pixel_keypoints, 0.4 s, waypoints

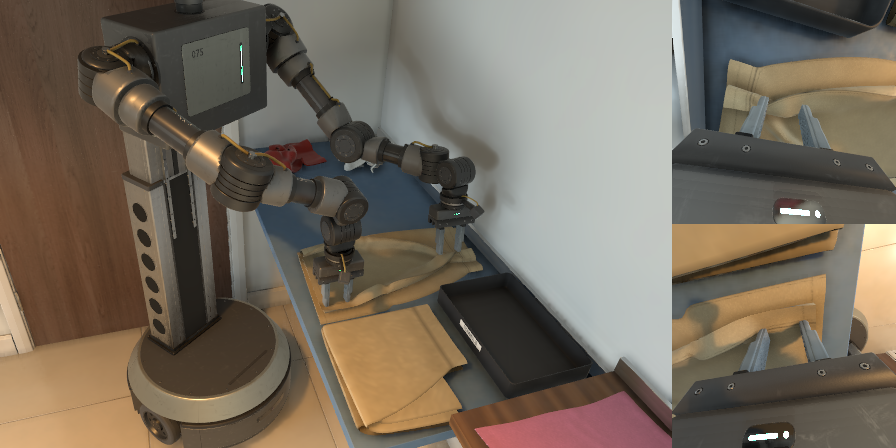R 1 180 1354, -5 83 56, -93 16 -32, 43. L 296 62 1472, 0 91 41, -95 13 -30, 44. Base. Camera 924, 5 -83 -56

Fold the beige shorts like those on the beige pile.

R502552502 B500500500
